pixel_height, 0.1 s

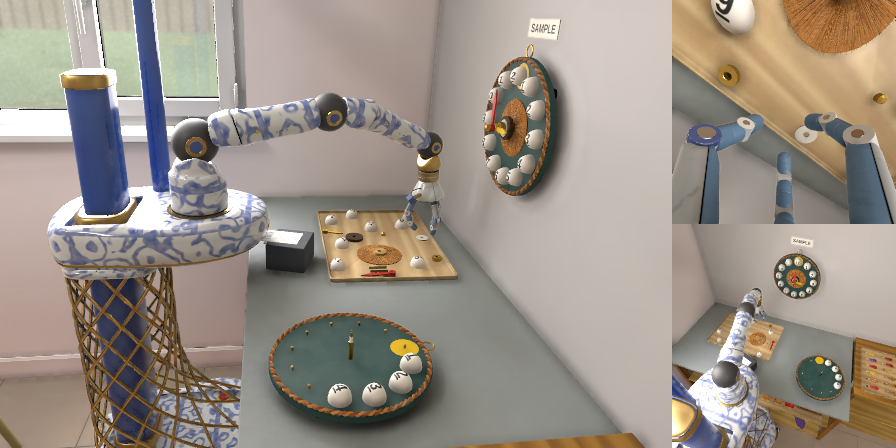R 292 590 1434, 7 100 2, -32 0 95, 54, tips 0 -35 146, 31 18 147, -30 18 146. Base. Camera 660, 1 38 92, 100 -3 0

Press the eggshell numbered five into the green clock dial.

R426225070500500500499t500500500i499500499m500500500 B500511500
